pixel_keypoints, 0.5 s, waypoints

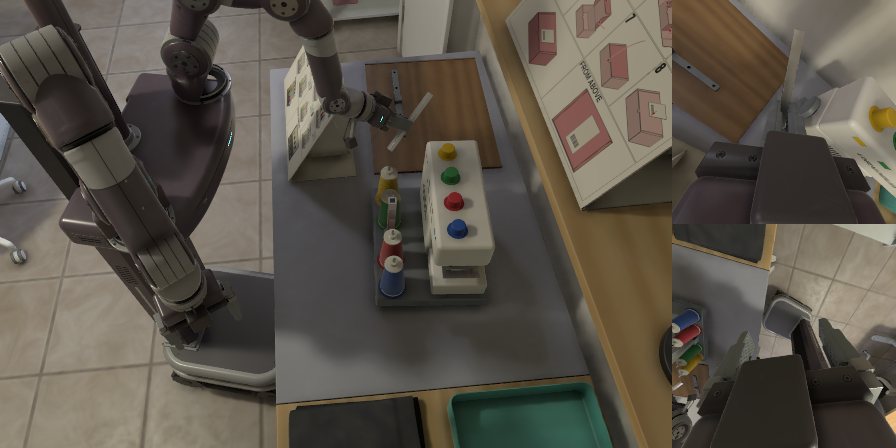R -218 170 924, 5 55 83, -87 43 -23, 94. L 169 -250 1367, 79 17 59, 43 54 -72, 11. Base. Camera 1226, -5 -55 -83

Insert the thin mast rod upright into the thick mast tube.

R351602500401625500339673500 L518374456570376427567367421 B500500500
